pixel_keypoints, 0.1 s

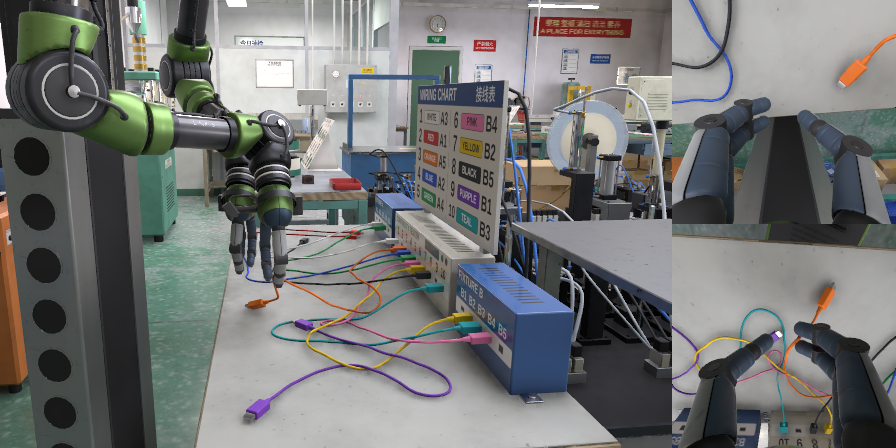R -101 85 967, 0 98 22, -27 -21 94, 23, tips 0 -20 145, 12 19 146, -12 19 146. L -183 74 1113, -1 98 22, -5 22 -97, 29, tips 0 24 145, 12 -23 147, -12 -23 147. Base. Camera 383, 0 -98 -22

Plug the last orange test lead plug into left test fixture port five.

R438470500442580498438567503t500500500i500500500m500500500 L404464501403561496409549502t500500500i500500500m500500500 B500500500
